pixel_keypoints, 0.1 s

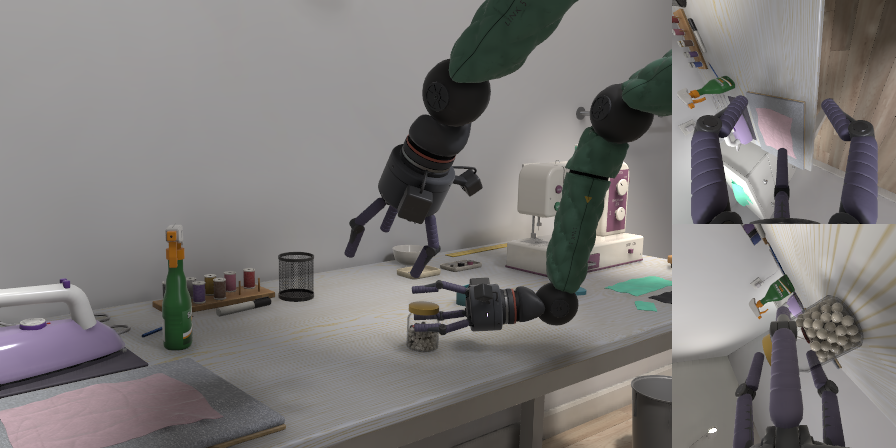R 150 158 1362, -99 7 10, 8 98 16, 66. L 63 35 994, -30 76 58, 78 55 -32, 90. Camera 455, 0 -99 -17

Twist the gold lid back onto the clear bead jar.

R647625501578583499583676503 L579431500581574499513503501
